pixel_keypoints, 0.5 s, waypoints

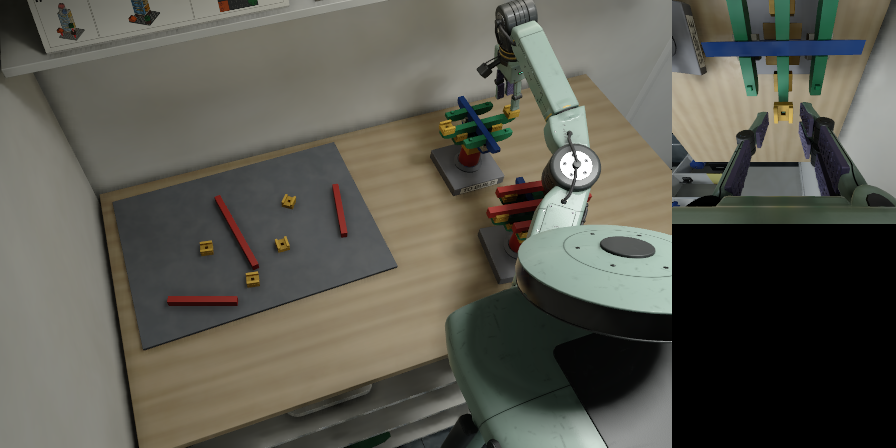R 428 -312 1465, 19 51 84, -32 -77 55, 40. Base. Camera 1250, 1 -58 -81

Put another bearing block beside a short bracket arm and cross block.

R601277483604348480598319485 B500500500
